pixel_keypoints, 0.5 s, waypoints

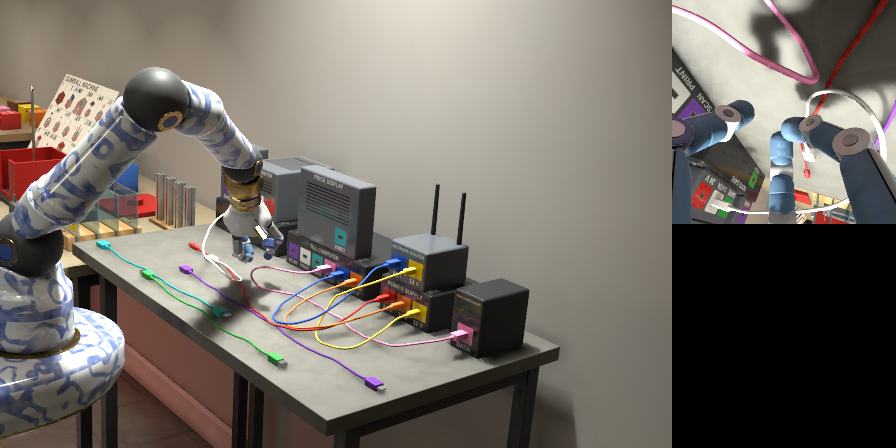R -173 60 1859, -1 69 73, -100 1 -2, 16, tips 0 -34 147, 6 3 145, -7 2 146. Base. Camera 653, 6 -96 -28

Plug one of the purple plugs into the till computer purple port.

R360479524354541520341544512t500500500i497499499m504500498 B500500500
